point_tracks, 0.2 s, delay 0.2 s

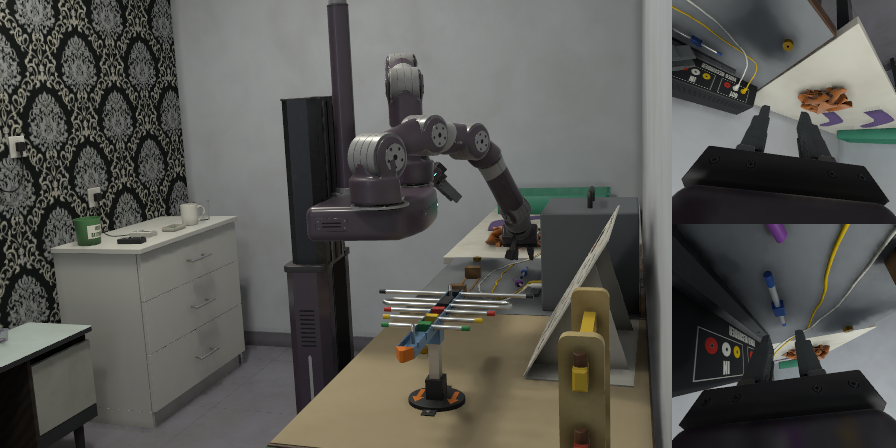R 541 87 2274, 29 56 78, -94 0 35, 32. L 369 -86 2472, 73 64 24, -20 -14 97, 40. Base. Camera 535, -6 -99 -16
0: (518.3, 230.0, 2.181)
1: (532.0, 253.2, 2.265)
2: (513.6, 252.9, 2.283)
10: (425.9, 170.3, 2.443)
11: (449.5, 194.5, 2.501)
12: (456.1, 196.4, 2.443)
base: (0.000, 0.000, 0.000)

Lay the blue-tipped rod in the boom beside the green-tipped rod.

0: (517.7, 239.4, 2.186)
1: (531.8, 262.4, 2.269)
2: (513.5, 262.2, 2.287)
